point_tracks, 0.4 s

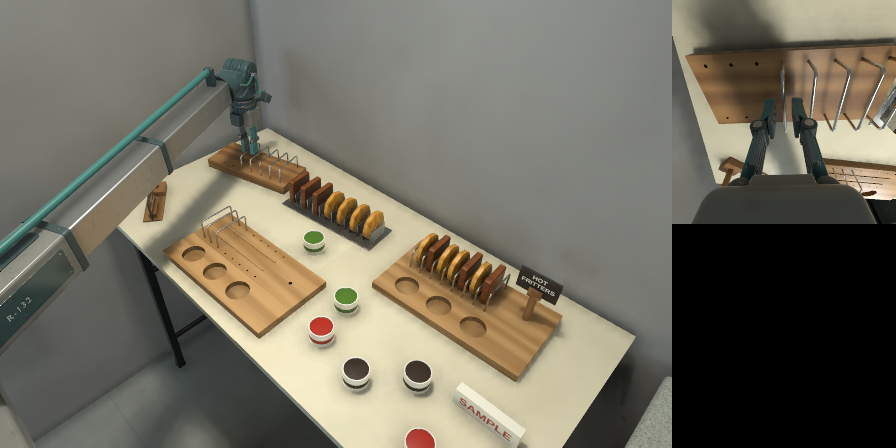R -252 -225 1462, 0 76 65, 86 33 -39, 19. Base. Camera 1636, 0 -76 -65
0: (243.9, 108.9, 1.384)
1: (243.6, 144.3, 1.470)
2: (254.1, 147.9, 1.455)
base: (0.000, 0.000, 0.000)

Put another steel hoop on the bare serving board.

0: (244.1, 110.4, 1.387)
1: (246.3, 146.5, 1.469)
2: (251.7, 148.3, 1.462)
